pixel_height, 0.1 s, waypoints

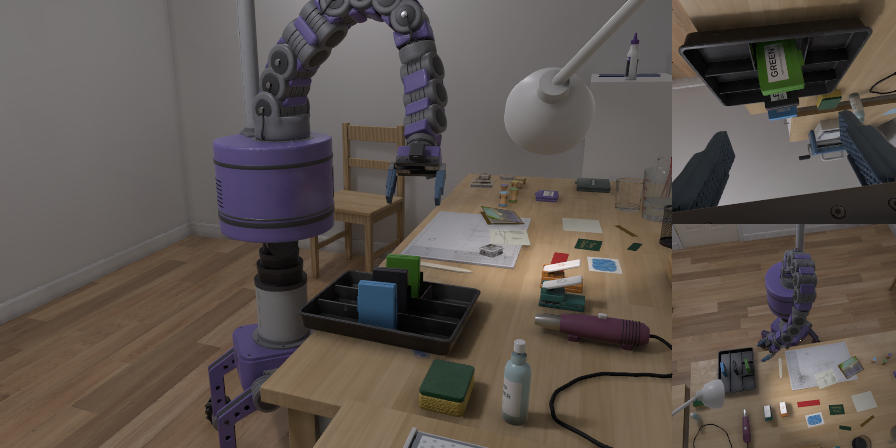R 159 300 1191, -22 65 -72, 95 -1 -30, 94. Base. Camera 498, -1 29 96, 100 3 0

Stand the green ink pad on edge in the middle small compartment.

done
